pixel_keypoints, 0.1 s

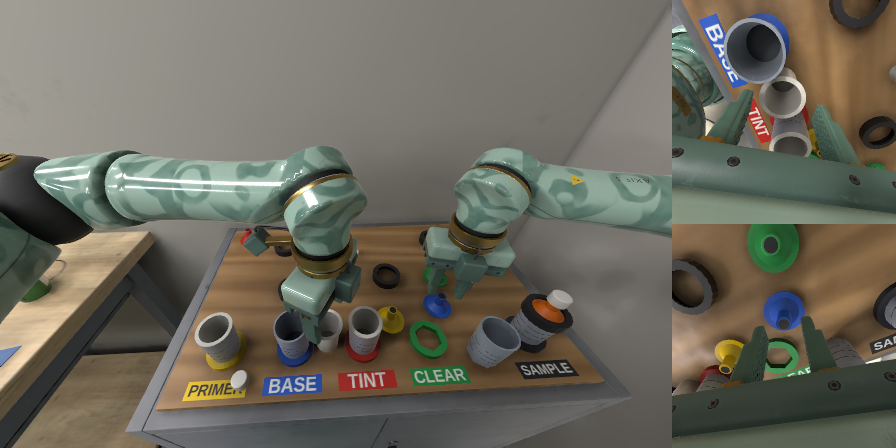R 199 118 407, 0 79 62, 98 12 -15, 35. L -15 137 343, 0 79 61, 45 -55 71, 63. Base. Camera 418, 0 -79 -62

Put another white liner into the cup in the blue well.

R632522500 L486552502501602502475669502
